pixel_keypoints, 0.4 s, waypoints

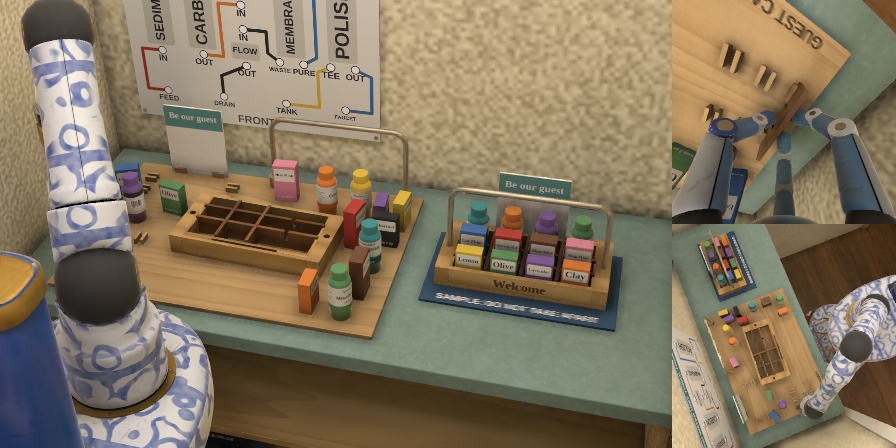R -448 18 1796, 3 81 58, -96 -13 24, 23, tips 0 -20 147, 17 10 147, -17 10 146. Base. Camera 1091, -3 -81 -58

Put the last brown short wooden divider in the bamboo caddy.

R237430500258515500242512499t500505500i496497500m504498500
